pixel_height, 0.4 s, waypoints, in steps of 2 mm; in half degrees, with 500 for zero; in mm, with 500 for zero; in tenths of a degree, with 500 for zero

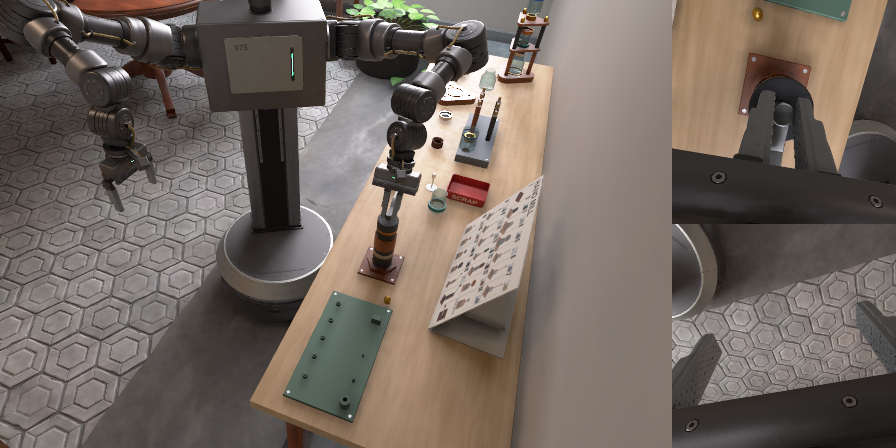R -483 802 905, 0 100 0, -42 0 -91, 110. L 163 834 881, -13 94 -32, -93 0 36, 16. Base. Camera 1764, 2 70 71, 100 -3 0

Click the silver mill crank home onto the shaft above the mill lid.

R135192481500502500500 L388216459501501499484 B501500499
